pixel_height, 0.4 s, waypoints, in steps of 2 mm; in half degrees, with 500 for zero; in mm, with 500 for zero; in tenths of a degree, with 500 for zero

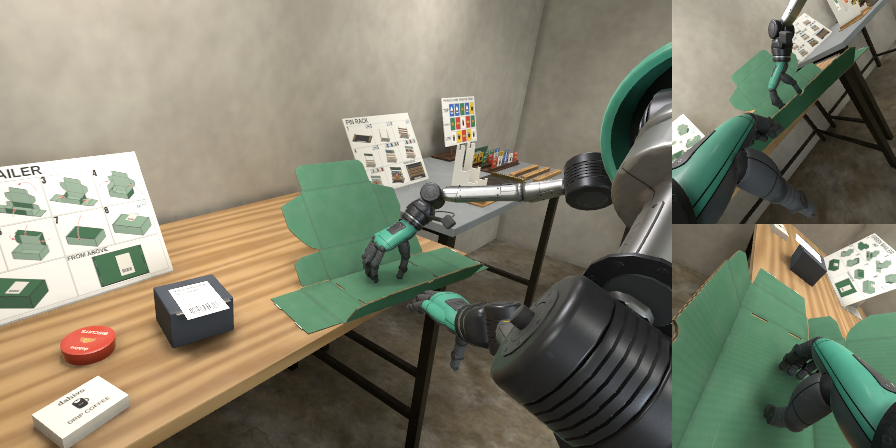R 156 510 983, -3 100 0, -93 -3 -36, 51, tips 17 12 124, 21 79 126, 4 79 125, -12 80 122, -28 82 109. L 220 477 696, -10 91 40, 26 41 -87, 96, tips 21 11 124, 21 -106 124, 4 -107 126, -13 -108 121, -29 -103 103. Base. Camera 1308, 2 36 93, 100 -6 0

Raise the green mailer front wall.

R388270405499500501502t499498500i500501500m500500500l500500500 L438334415500500500493t494493501i500514502m500509500r500509501l501506504 B500500500
